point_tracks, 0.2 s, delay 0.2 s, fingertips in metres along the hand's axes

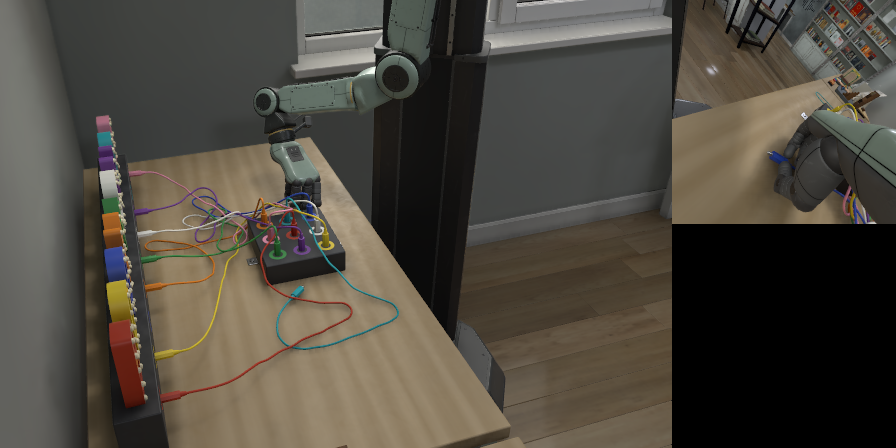R -85 -36 1622, -9 88 48, 57 44 -70, 0, tips 22 49 129, 23 77 130, 8 52 90, -14 48 80. Base. Camera 840, -1 -85 -53
0: (302.9, 162.4, 1.564)
1: (297.6, 206.3, 1.629)
2: (302.0, 209.8, 1.615)
3 thumb: (0.022, 0.049, 0.129)
4 index: (0.023, 0.077, 0.130)
5 middle: (0.008, 0.052, 0.090)
6 ring: (-0.014, 0.048, 0.080)
base: (0.000, 0.000, 0.000)

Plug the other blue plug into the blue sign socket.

0: (302.9, 162.5, 1.564)
1: (297.6, 206.4, 1.629)
2: (302.0, 209.8, 1.615)
3 thumb: (0.024, 0.057, 0.123)
4 index: (0.026, 0.065, 0.126)
5 middle: (0.008, 0.052, 0.083)
6 ring: (-0.014, 0.048, 0.074)
